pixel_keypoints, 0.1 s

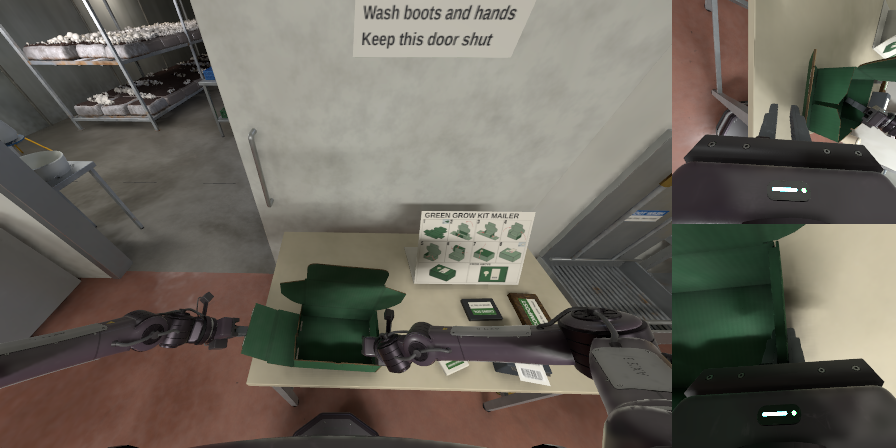R 123 388 729, -9 38 92, 99 10 5, 9. L -267 333 692, 59 38 71, 79 -42 -44, 17. Base. Head 0 45. Camera 818, 0 -71 -71

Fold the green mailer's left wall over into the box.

R544683500533675501539676499 L381656490426654479412662502 B500500500 E500500
